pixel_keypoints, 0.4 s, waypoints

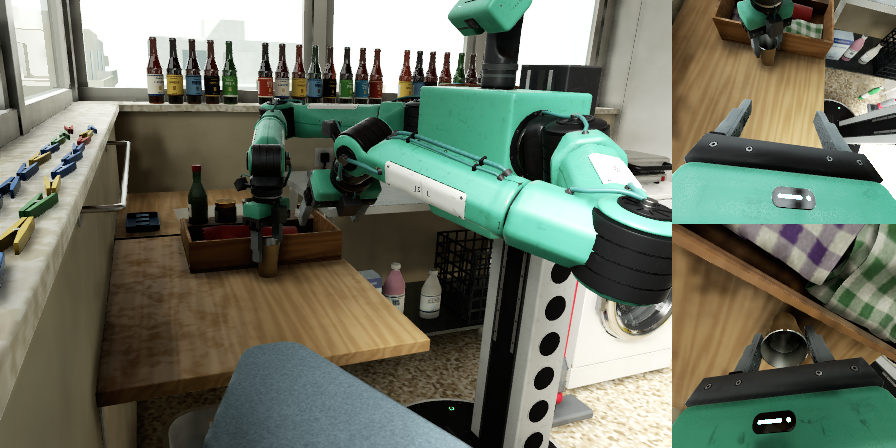R -155 64 1172, -3 96 28, 53 -22 82, 58. L -12 -14 942, -27 48 83, 94 -6 34, 89. Camera 450, 3 -96 -28

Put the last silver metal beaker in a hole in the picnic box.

R431464500421547503440534498 L511433500
